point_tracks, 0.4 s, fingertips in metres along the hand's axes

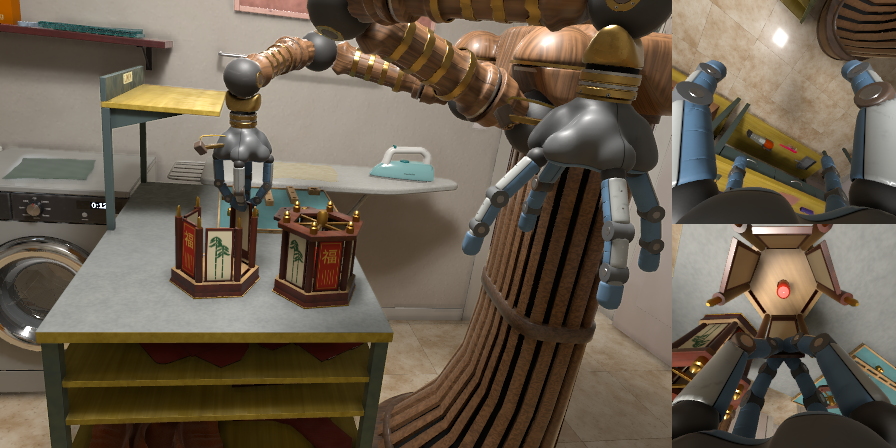R -216 -48 1179, -7 93 37, -1 -37 93, 5, tips 0 -13 177, 11 -2 176, -1 12 176, -13 1 176. L 273 32 614, -11 94 33, -2 -33 94, 195, tips 0 110 179, 110 0 179, 0 -110 179, -110 0 179. Base. Camera 544, 10 -94 -33
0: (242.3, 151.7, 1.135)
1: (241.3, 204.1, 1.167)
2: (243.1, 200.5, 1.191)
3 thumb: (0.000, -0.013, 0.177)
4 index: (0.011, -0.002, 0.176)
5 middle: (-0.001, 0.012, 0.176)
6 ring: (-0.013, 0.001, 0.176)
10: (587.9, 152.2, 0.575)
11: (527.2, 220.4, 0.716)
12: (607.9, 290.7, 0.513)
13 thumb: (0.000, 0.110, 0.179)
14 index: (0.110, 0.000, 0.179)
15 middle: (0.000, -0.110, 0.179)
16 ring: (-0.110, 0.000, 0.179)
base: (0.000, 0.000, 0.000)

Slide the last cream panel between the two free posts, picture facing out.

0: (242.1, 152.9, 1.136)
1: (241.1, 204.9, 1.170)
2: (242.5, 202.0, 1.189)
3 thumb: (-0.002, 0.013, 0.158)
4 index: (-0.018, 0.015, 0.154)
5 middle: (0.012, -0.019, 0.152)
6 ring: (0.018, -0.018, 0.151)
10: (587.8, 152.1, 0.575)
11: (527.1, 220.3, 0.716)
12: (607.8, 290.5, 0.513)
